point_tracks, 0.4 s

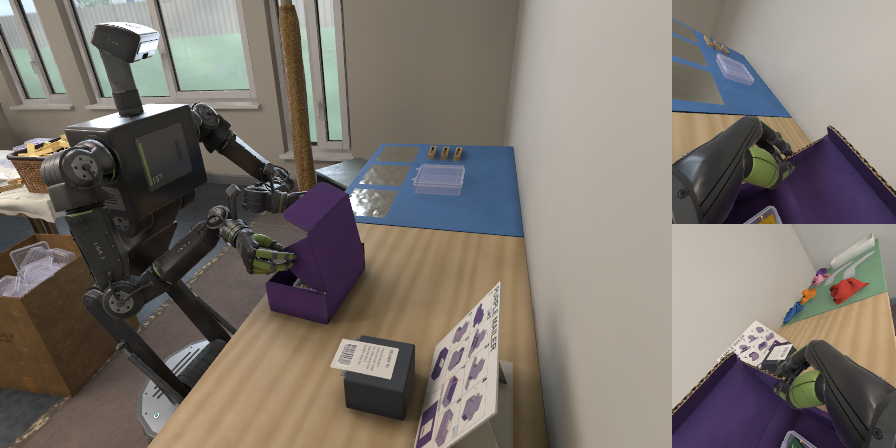R -104 76 932, 97 23 0, -11 47 -88, 0, tips 17 41 124, 25 53 126, 4 53 124, -10 43 56, -22 42 50. L -6 -30 1115, 77 47 -43, -63 40 -67, 0, tips 16 -38 124, 23 -51 125, 2 -50 123, -10 -43 56, -22 -41 51. Base. Camera 658, -8 -88 -46
0: (237.5, 244.1, 0.933)
1: (290.0, 254.1, 0.941)
2: (288.1, 258.9, 0.924)
3: (0.017, 0.041, 0.124)
4: (0.025, 0.053, 0.126)
5: (0.004, 0.053, 0.124)
6: (-0.010, 0.043, 0.056)
7: (-0.022, 0.042, 0.050)
10: (300.6, 192.4, 1.167)
11: (330.6, 213.4, 1.108)
12: (335.3, 210.6, 1.121)
13: (0.016, -0.038, 0.124)
14: (0.023, -0.051, 0.125)
15: (0.002, -0.050, 0.123)
16: (-0.010, -0.043, 0.056)
17: (-0.022, -0.041, 0.051)
base: (0.000, 0.000, 0.000)

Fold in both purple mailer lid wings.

0: (231.8, 255.5, 0.958)
1: (283.4, 261.8, 0.964)
2: (281.6, 266.6, 0.947)
3: (0.021, 0.072, 0.107)
4: (0.018, 0.033, 0.116)
5: (0.005, 0.042, 0.118)
7: (-0.021, 0.041, 0.051)
10: (294.4, 203.5, 1.191)
11: (323.2, 222.7, 1.127)
12: (328.0, 219.9, 1.140)
13: (0.020, -0.068, 0.109)
14: (0.019, -0.033, 0.116)
15: (0.005, -0.039, 0.116)
16: (-0.010, -0.042, 0.056)
17: (-0.021, -0.041, 0.052)
